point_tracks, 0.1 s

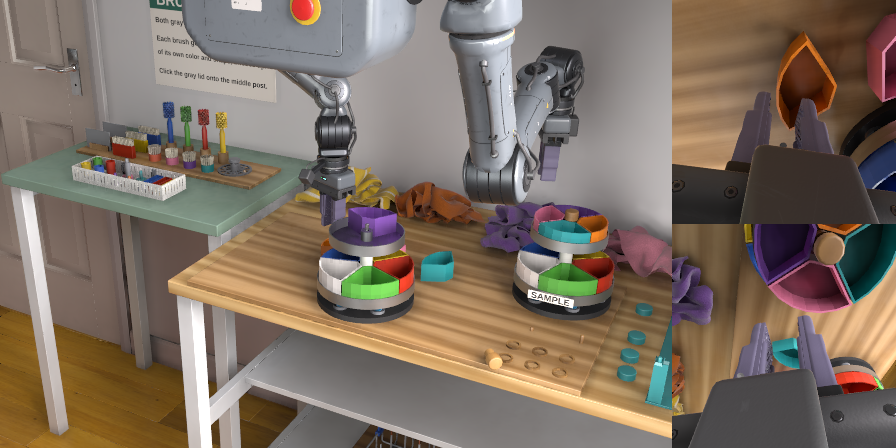R 414 -103 1634, -1 91 41, -8 41 -91, 24. L -8 -5 1821, -1 91 41, 65 31 -69, 24. Base. Camera 830, 1 -91 -41
0: (553.1, 111.6, 1.585)
1: (544.3, 166.8, 1.654)
2: (547.7, 174.7, 1.614)
10: (332.1, 169.3, 1.772)
11: (338.1, 224.0, 1.806)
12: (325.1, 217.7, 1.836)
base: (0.000, 0.000, 0.000)

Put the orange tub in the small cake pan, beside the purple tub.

0: (553.0, 111.5, 1.585)
1: (544.2, 166.8, 1.654)
2: (547.6, 174.7, 1.614)
10: (330.9, 170.9, 1.779)
11: (337.3, 225.2, 1.813)
12: (323.8, 219.2, 1.842)
